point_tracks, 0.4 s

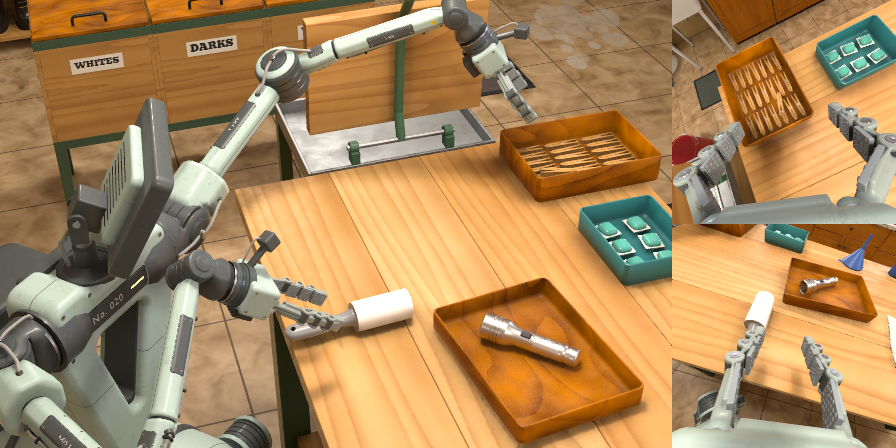R -21 134 1692, 78 27 57, 38 52 -76, 57. L 367 -231 2060, 62 64 46, 1 58 -82, 116. Camera 1205, -4 -82 -58
0: (259.5, 290.6, 1.623)
1: (312.7, 294.2, 1.721)
2: (330.9, 322.6, 1.663)
10: (491.8, 58.6, 2.005)
11: (532.1, 120.4, 2.004)
12: (521.1, 86.0, 2.115)

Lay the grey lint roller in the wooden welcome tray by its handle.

0: (266.4, 277.7, 1.697)
1: (318.7, 283.8, 1.792)
2: (334.0, 311.5, 1.732)
10: (491.7, 58.5, 2.005)
11: (532.0, 120.3, 2.004)
12: (521.0, 86.0, 2.115)
